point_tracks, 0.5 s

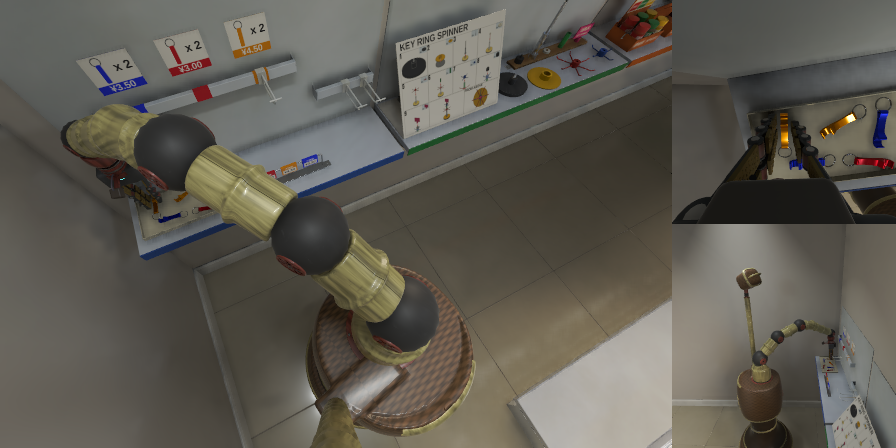R -568 -77 926, -2 41 91, 94 -29 16, 22. Base. Camera 825, 1 -45 -89
0: (126.8, 176.5, 0.816)
1: (143.4, 199.9, 0.923)
2: (157.5, 196.1, 0.929)
base: (0.000, 0.000, 0.000)

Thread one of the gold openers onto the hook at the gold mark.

0: (127.9, 177.3, 0.821)
1: (144.3, 200.5, 0.927)
2: (158.4, 196.7, 0.934)
